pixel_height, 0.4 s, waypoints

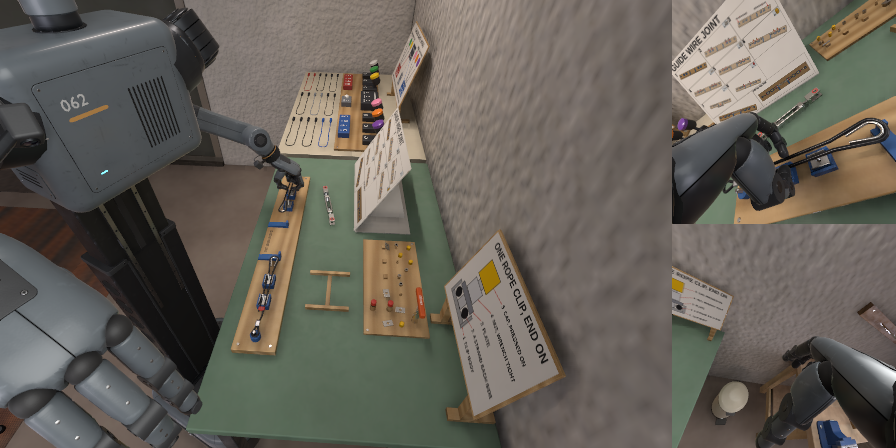R -163 262 107, 0 100 0, 88 0 -47, 96, tips 17 -13 122, 29 106 123, 6 107 125, -18 107 121. L -155 724 958, -8 100 0, -98 -8 -16, 3, tips 17 -32 108, 25 -58 109, 6 -45 63, -14 -43 56. Base. Camera 794, 1 68 73, 100 -2 0

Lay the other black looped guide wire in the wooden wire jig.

R118376532 L289189067500499500497t501495498i500504498m500500500r500500501 B500500500
